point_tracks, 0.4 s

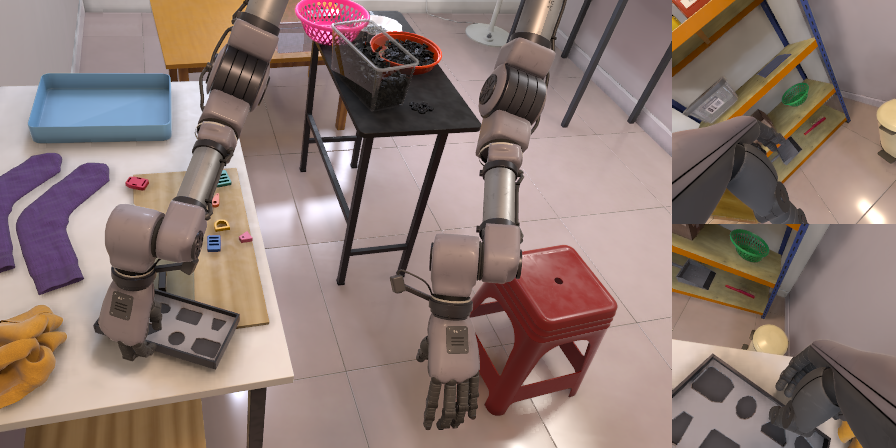R -312 188 978, -2 42 91, -28 87 -41, 20, tips 15 29 125, 22 64 125, 5 65 125, -11 40 67, -27 38 60. L 148 264 928, -12 71 69, -8 -70 71, 96, tips 15 12 123, 26 -105 124, 5 -106 125, -16 -106 122, -40 -102 103. Base. Camera 916, 12 -71 -69
0: (128.7, 314.5, 0.869)
1: (155.4, 322.8, 0.986)
2: (145.6, 345.5, 0.970)
3: (0.015, 0.029, 0.125)
4: (0.022, 0.064, 0.125)
5: (0.005, 0.065, 0.125)
6: (-0.011, 0.040, 0.067)
7: (-0.027, 0.038, 0.060)
10: (445.9, 344.8, 0.845)
11: (420.4, 355.9, 0.969)
12: (434.4, 421.2, 0.887)
13: (0.015, 0.012, 0.123)
14: (0.026, -0.105, 0.124)
15: (0.005, -0.106, 0.125)
16: (-0.016, -0.106, 0.122)
17: (-0.040, -0.102, 0.103)
base: (0.000, 0.000, 0.000)

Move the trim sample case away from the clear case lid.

0: (130.6, 322.2, 0.883)
1: (156.7, 329.6, 1.000)
2: (147.0, 352.0, 0.983)
4: (0.022, 0.065, 0.125)
5: (0.005, 0.064, 0.125)
6: (-0.011, 0.040, 0.066)
10: (446.0, 344.9, 0.845)
11: (420.4, 356.0, 0.969)
12: (434.4, 421.3, 0.887)
